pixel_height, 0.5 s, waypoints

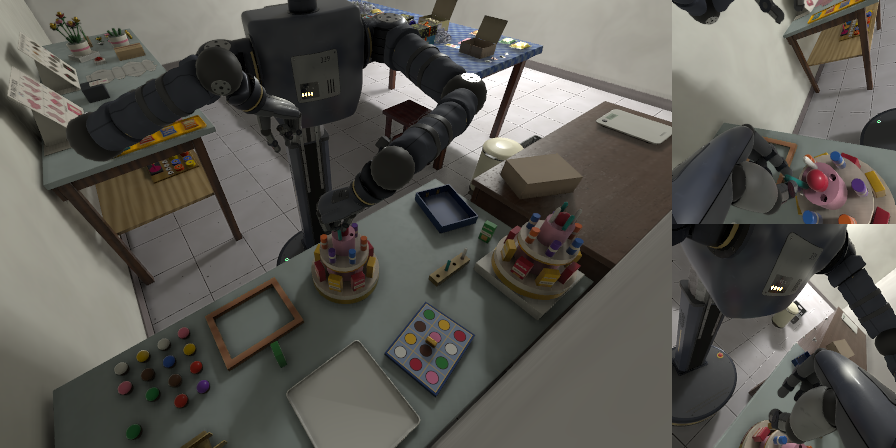R -143 386 624, 0 100 0, 68 0 73, 7, tips 15 31 125, 15 62 126, 6 44 74, -9 40 66, -21 39 60. L -21 511 474, 0 100 8, 99 1 -16, 0, tips 15 -37 124, 16 -56 126, 6 -44 69, -10 -41 61, -21 -40 55. Base. Camera 740, -4 73 69, 100 5 0

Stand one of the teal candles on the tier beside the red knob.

R282143354500500500499t500500500i500500500m500500500l500500500 L338225227493500503501t500494498i501506498m500500501r500500501l501500501 B500500500
